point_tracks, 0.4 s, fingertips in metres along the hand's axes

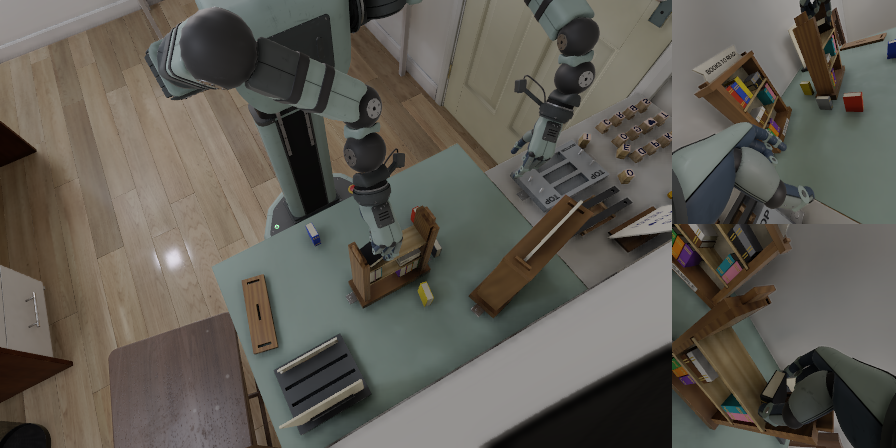R 86 45 738, -10 54 83, 47 77 -44, 24, tips 13 13 105, 12 62 105, 5 38 53, -9 36 47. L 415 -141 875, -22 41 89, 14 -89 44, 38, tips 13 -5 104, 13 -73 105, 5 -36 62, -8 -34 56. Base. Camera 891, -9 -45 -89
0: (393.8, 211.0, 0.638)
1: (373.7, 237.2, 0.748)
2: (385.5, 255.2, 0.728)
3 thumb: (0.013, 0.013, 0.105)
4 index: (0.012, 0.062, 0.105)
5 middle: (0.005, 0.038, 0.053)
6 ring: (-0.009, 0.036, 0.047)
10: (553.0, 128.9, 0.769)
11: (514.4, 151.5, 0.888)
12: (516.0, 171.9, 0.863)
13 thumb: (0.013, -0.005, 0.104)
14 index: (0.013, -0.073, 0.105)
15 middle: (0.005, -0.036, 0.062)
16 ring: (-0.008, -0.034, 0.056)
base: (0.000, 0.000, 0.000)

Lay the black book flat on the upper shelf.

0: (392.4, 214.3, 0.640)
1: (374.7, 243.0, 0.747)
2: (382.4, 254.8, 0.734)
3 thumb: (0.014, 0.027, 0.103)
4 index: (0.014, 0.049, 0.102)
6 ring: (-0.009, 0.035, 0.047)
10: (552.8, 128.9, 0.769)
11: (514.2, 151.5, 0.888)
12: (515.9, 171.9, 0.863)
13 thumb: (0.013, -0.004, 0.104)
14 index: (0.013, -0.074, 0.105)
15 middle: (0.005, -0.037, 0.062)
